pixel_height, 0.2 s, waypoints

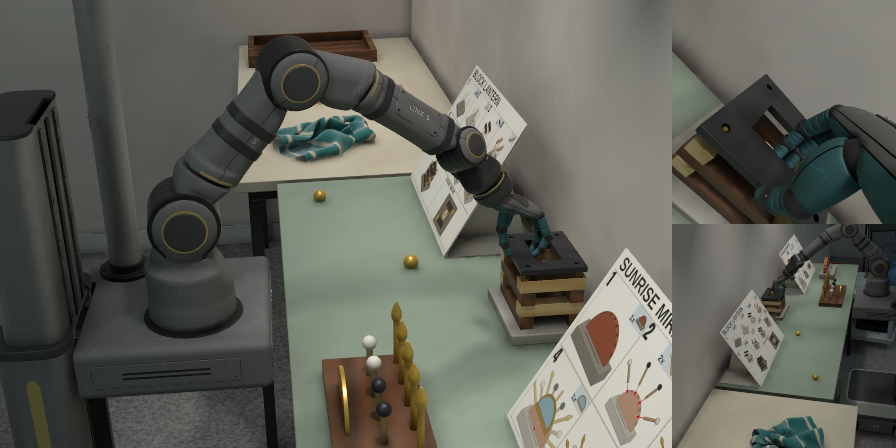R 285 703 1404, 1 100 -2, 100 -1 9, 28, tips 13 19 104, 18 59 105, 3 60 105. Base. Camera 836, -1 42 91, 100 3 0

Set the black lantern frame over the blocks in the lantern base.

R520253126501500500485t502519495i499489497m500491497 B500500500
